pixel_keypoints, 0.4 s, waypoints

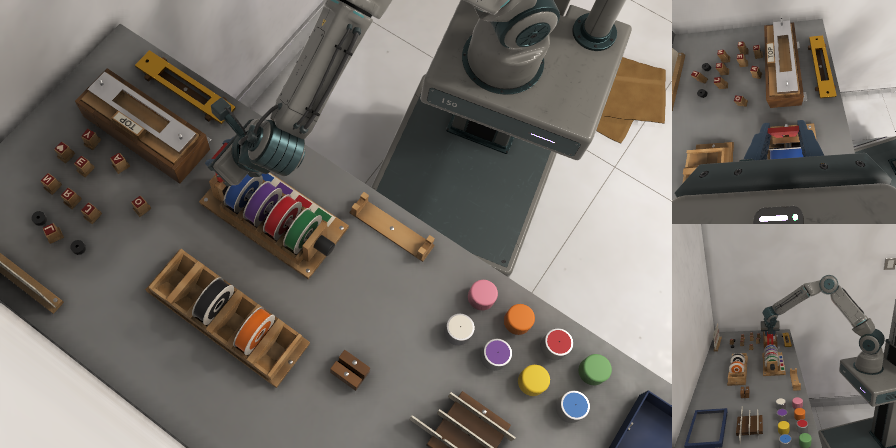R -202 -121 1423, -50 -3 87, 59 -75 31, 38. Camera 1437, 1 -38 -93

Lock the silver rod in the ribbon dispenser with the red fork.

R411391503375410504392381502
